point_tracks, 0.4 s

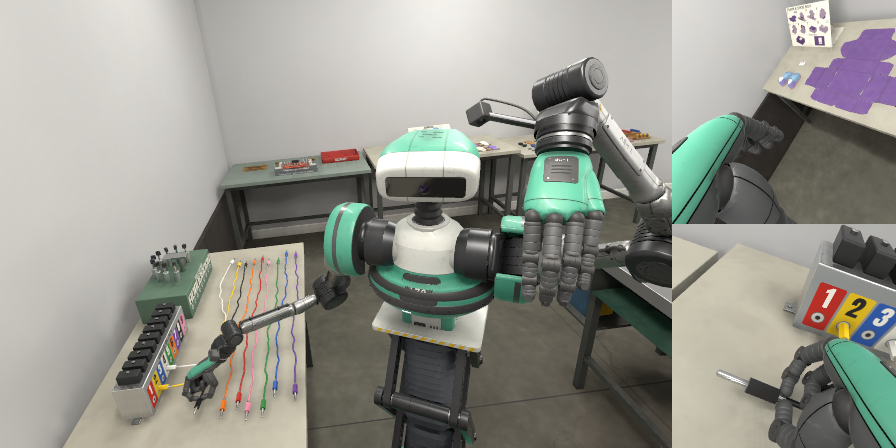R -397 523 1178, 7 100 6, -100 7 6, 0, tips 18 39 105, 21 56 107, 6 43 65, -10 40 58, -21 40 53. L 245 51 490, 9 91 41, 42 -40 81, 96, tips 15 12 123, 21 -106 124, 4 -106 125, -13 -107 122, -28 -104 102. Base. Camera 1766, -9 -91 -40
0: (196.7, 360.7, 1.171)
1: (203.9, 400.2, 1.177)
2: (197.3, 400.5, 1.179)
3: (0.018, 0.039, 0.105)
4: (0.021, 0.056, 0.107)
5: (0.006, 0.043, 0.065)
6: (-0.010, 0.040, 0.058)
7: (-0.021, 0.040, 0.053)
10: (547.2, 170.7, 0.441)
11: (535.2, 243.7, 0.537)
12: (534.3, 290.5, 0.442)
13: (0.015, 0.012, 0.123)
14: (0.021, -0.106, 0.124)
15: (0.004, -0.106, 0.125)
16: (-0.013, -0.107, 0.122)
17: (-0.028, -0.104, 0.102)
base: (0.000, 0.000, 0.000)

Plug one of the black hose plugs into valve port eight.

0: (195.6, 357.4, 1.165)
1: (203.0, 397.0, 1.172)
2: (196.3, 397.4, 1.173)
3: (0.019, 0.051, 0.099)
4: (0.021, 0.044, 0.101)
5: (0.006, 0.044, 0.063)
6: (-0.010, 0.041, 0.057)
7: (-0.021, 0.041, 0.051)
10: (547.4, 170.8, 0.441)
11: (535.4, 243.8, 0.537)
12: (534.5, 290.7, 0.442)
